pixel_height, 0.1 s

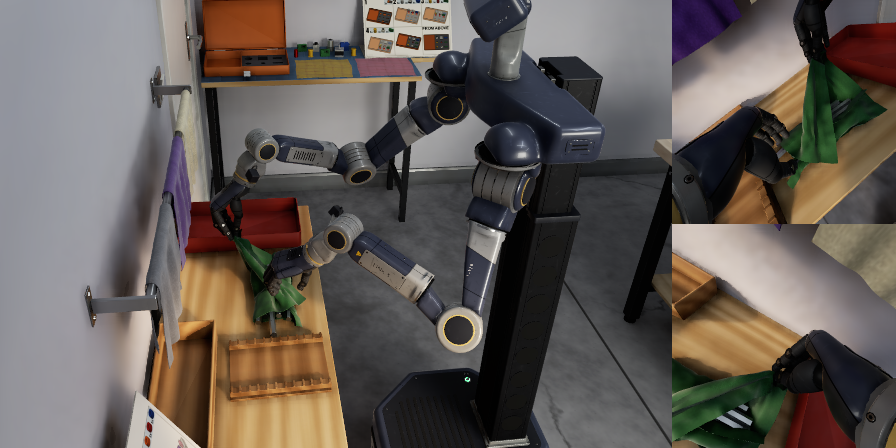R -247 935 1403, 15 98 -16, -98 14 -12, 0, tips 15 41 125, 25 50 126, 4 50 125, -13 47 121, -27 49 110. L -94 961 1236, -5 98 21, 99 8 -13, 36, tips 15 -21 124, 21 -73 125, 4 -73 126, -12 -73 122, -28 -75 109. Base. Camera 1057, 1 54 84, 100 -1 0

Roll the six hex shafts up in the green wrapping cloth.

R231232122t502520491i495487494m501495497r500500500l500500500 L292279094501499510504t500502500i500499500m500499500r500499500l500499500
